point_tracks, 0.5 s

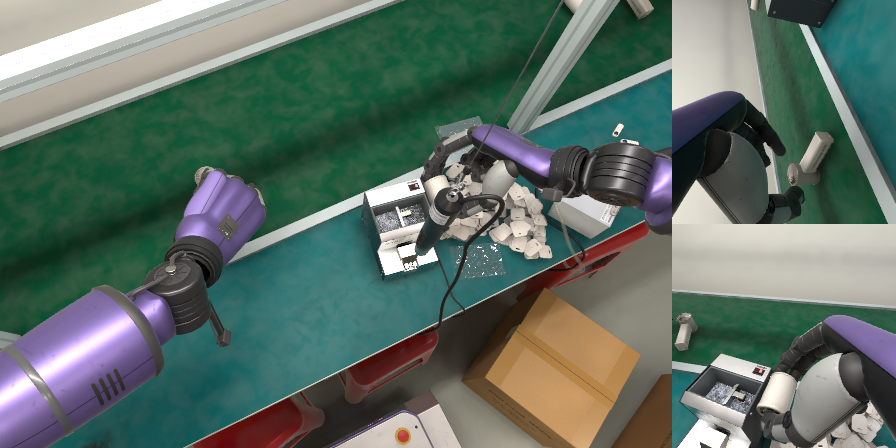R 229 -70 1009, -54 47 70, -34 -88 33, 65, tips 27 34 218, 41 125 219, 11 125 219, -17 70 115, -38 69 104. L -257 -29 1002, -49 -18 85, -70 67 -26, 38, tips 26 -37 209, 26 -126 210, 11 -76 130, -17 -70 116, -37 -69 104. Camera 1056, 0 -35 -94
0: (485.3, 158.4, 0.925)
1: (450.9, 207.6, 0.995)
2: (434.4, 173.5, 1.023)
3: (0.027, 0.034, 0.218)
4: (0.041, 0.125, 0.219)
5: (0.011, 0.125, 0.219)
6: (-0.017, 0.070, 0.115)
7: (-0.038, 0.069, 0.104)
10: (230.4, 219.4, 0.900)
11: (203.1, 218.5, 0.995)
12: (223.8, 200.6, 1.010)
13: (0.026, -0.037, 0.209)
14: (0.026, -0.126, 0.210)
15: (0.011, -0.076, 0.130)
16: (-0.017, -0.070, 0.116)
17: (-0.037, -0.069, 0.104)

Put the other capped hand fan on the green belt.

0: (489.5, 153.5, 0.910)
1: (452.5, 200.1, 0.982)
2: (439.1, 172.8, 1.005)
3: (0.029, 0.068, 0.210)
4: (0.040, 0.110, 0.216)
5: (0.011, 0.109, 0.214)
6: (-0.017, 0.072, 0.105)
7: (-0.036, 0.071, 0.095)
13: (0.026, -0.038, 0.209)
16: (-0.018, -0.071, 0.115)
17: (-0.037, -0.069, 0.103)
